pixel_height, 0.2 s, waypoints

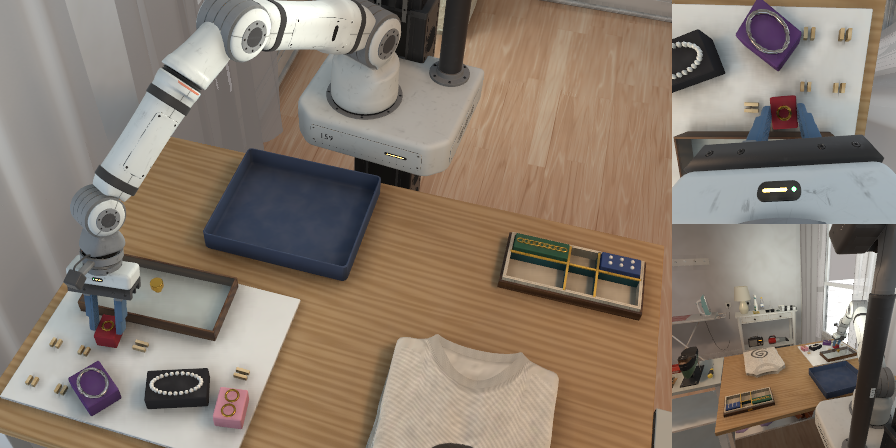R -396 1196 821, -7 94 -33, -98 -1 18, 37. Base. Camera 1248, 0 75 66, 100 0 0

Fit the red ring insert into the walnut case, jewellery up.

R129295120502491501495 B500500500
